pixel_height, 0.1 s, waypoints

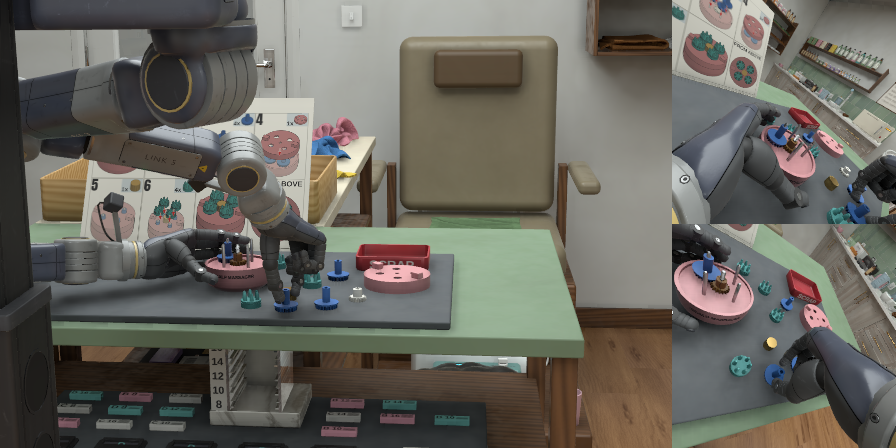R -77 444 1569, -1 100 2, 59 -1 81, 11, tips 15 29 124, 15 65 125, 7 44 71, -10 40 63, -22 40 57. L -173 434 1706, 94 26 -23, -28 18 -94, 96, tips 15 21 118, 21 -115 119, 4 -115 120, -12 -116 116, -28 -111 97. Base. Camera 485, 0 22 98, 100 1 0

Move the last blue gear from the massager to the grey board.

R286283051499500500499t500499500i500500500m500500502r500500503l500500503 L229260052500501500500t500500500i500500500m500500500r500500500l500499499 B500501500
